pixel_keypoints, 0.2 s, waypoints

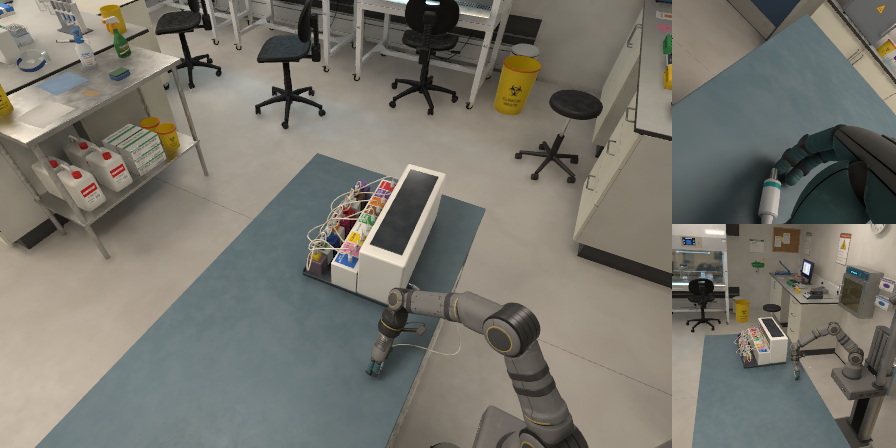R 125 401 1158, 1 69 73, -61 58 -54, 47, tips 13 10 104, 20 70 105, 5 70 104. Base. Camera 1977, -1 -69 -72

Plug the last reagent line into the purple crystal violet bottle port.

R546679501546700495539716508t501520497i499490500m500491500
